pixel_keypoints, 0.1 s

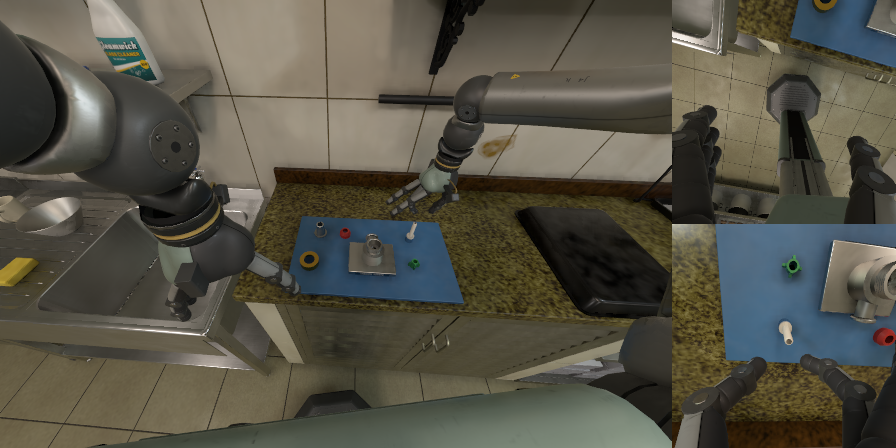R 257 -43 654, -7 67 74, -99 3 -12, 33, tips 0 -27 144, 23 102 129, 0 24 146, -23 102 129. L -138 99 325, 0 67 74, 99 -8 7, 126, tips 0 76 145, 23 -74 147, 0 -74 147, -23 -74 147. Base. Camera 610, 0 -67 -74

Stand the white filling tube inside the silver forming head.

R601431510592480508578481509t500504500i500501500m500495500r500501500 L369524500 B500500500
